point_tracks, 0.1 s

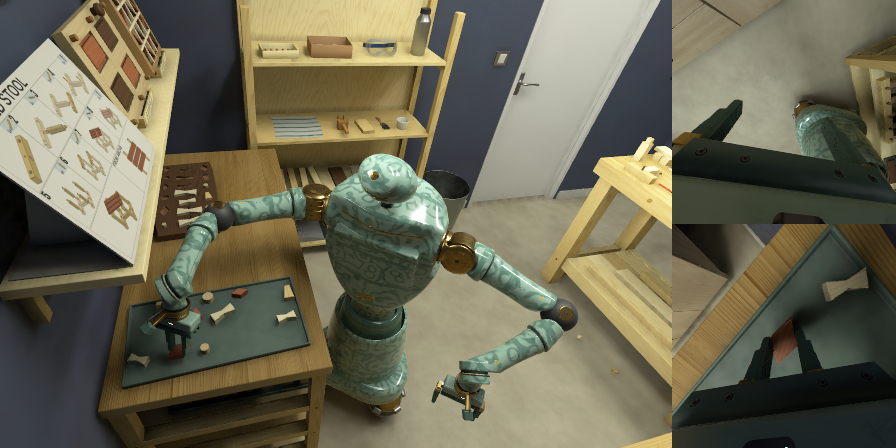R -425 334 1047, -14 87 47, -96 -24 17, 32. L 362 564 1193, -8 76 64, -90 -33 28, 110. Base. Camera 1869, 8 -76 -64
0: (175.3, 312.5, 0.991)
1: (186.3, 349.4, 1.043)
2: (169.3, 343.7, 1.052)
10: (463.9, 387.1, 1.115)
11: (432.1, 396.6, 1.211)
12: (473.8, 416.1, 1.174)
base: (0.000, 0.000, 0.000)

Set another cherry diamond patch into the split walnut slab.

0: (172.9, 302.2, 0.974)
1: (178.7, 338.4, 1.028)
2: (172.1, 336.1, 1.032)
10: (464.0, 387.0, 1.116)
11: (432.1, 396.5, 1.211)
12: (473.8, 416.1, 1.174)
